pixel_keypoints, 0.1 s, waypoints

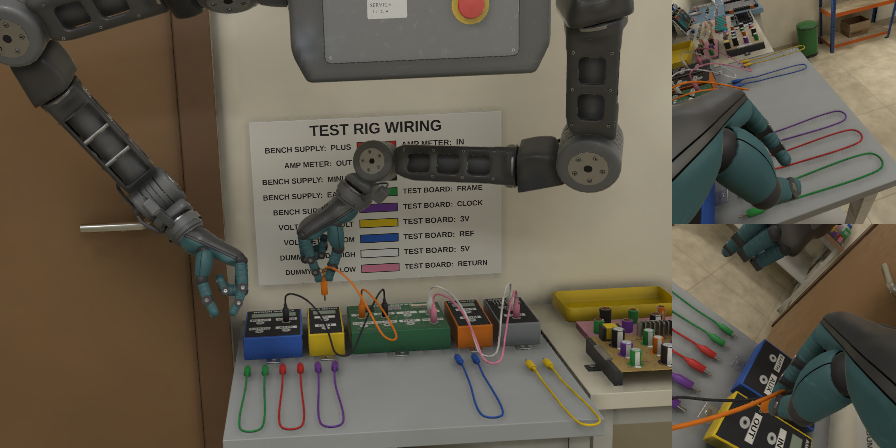R -24 88 1653, 4 95 31, -100 5 -3, 0, tips 15 37 125, 16 54 126, 7 44 67, -10 41 60. L -180 135 1510, 6 98 -18, -100 5 -4, 6, tips 15 -32 124, 16 -62 125, 7 -44 74, -10 -41 66. Base. Camera 610, -4 -97 -23

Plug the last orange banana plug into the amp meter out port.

R484502518495599512481600512t500506499i501494498m500499501r500500500 L385514500378624500397623500t500499500i499500501m500500500r500500500 B500500500
